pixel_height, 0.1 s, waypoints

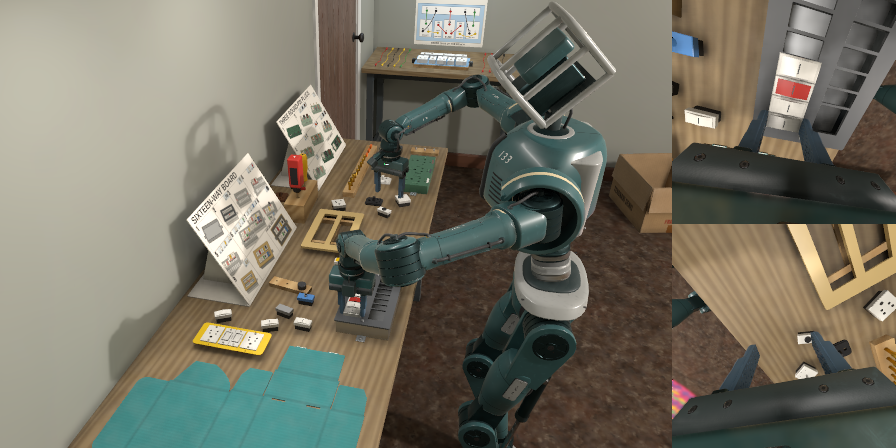R 160 911 1659, 1 100 0, -85 1 53, 73. L 28 988 1160, 1 100 0, 97 -1 -26, 44. Base. Camera 1047, -1 53 85, 100 2 0

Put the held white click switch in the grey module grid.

R388190136 L352308060501499500510 B501500500
